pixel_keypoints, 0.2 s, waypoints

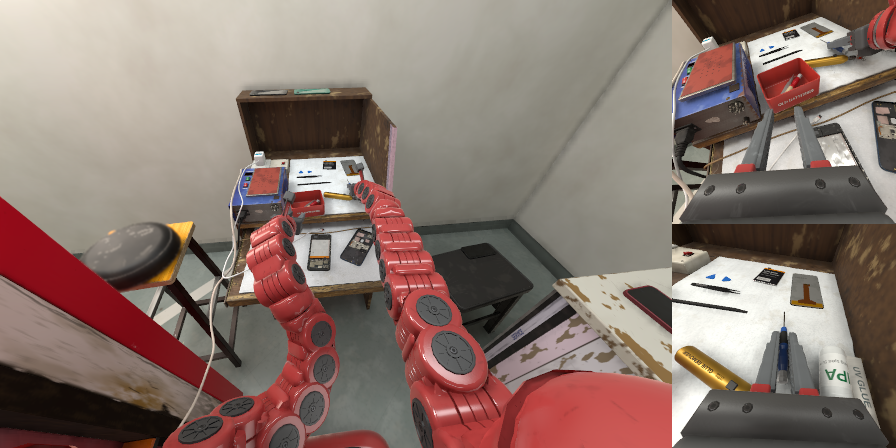R 66 -162 949, -21 -26 94, 97 -16 18, 12. L -127 -28 721, 5 -25 97, 99 17 -1, 30. Camera 591, 0 -74 -68

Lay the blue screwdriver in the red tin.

R524441476512437479517437477 L450499500
